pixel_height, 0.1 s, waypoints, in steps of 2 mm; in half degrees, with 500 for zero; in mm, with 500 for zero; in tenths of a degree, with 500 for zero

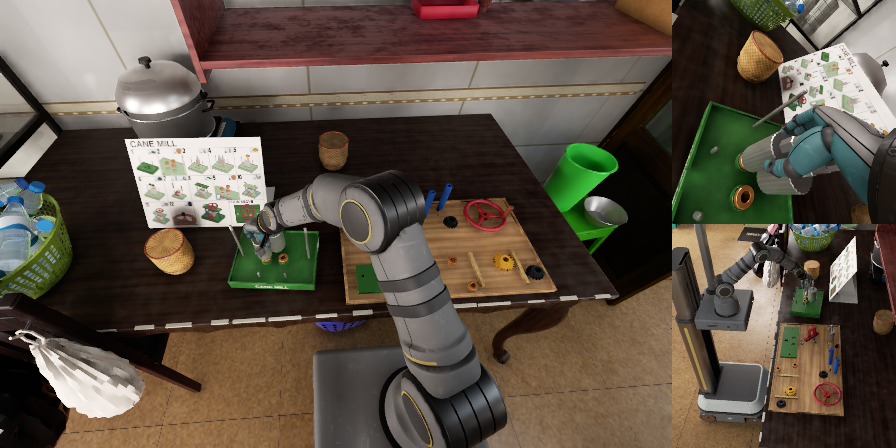R -209 672 460, 1 100 3, -82 -1 58, 35, tips 13 16 105, 18 63 105, 3 63 106. Base. Camera 1543, 0 79 61, 100 0 0

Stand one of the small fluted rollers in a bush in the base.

R260242432499499500486t502527492i500482495m500490497 B501500500
